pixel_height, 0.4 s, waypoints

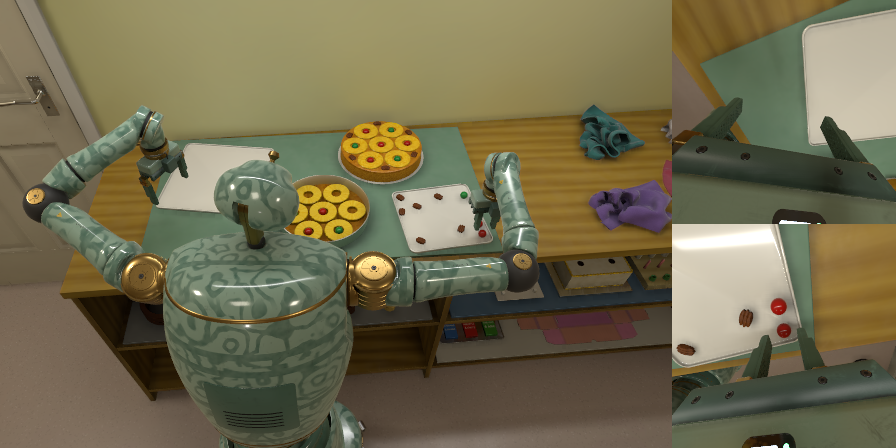R 402 1015 898, 0 100 -2, 99 0 10, 36. L -477 910 960, -1 100 0, 48 0 88, 110. Base. Camera 1078, -1 75 67, 100 2 0

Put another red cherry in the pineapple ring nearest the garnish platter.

R483229042500499500493 L169186167500500500500 B500500500
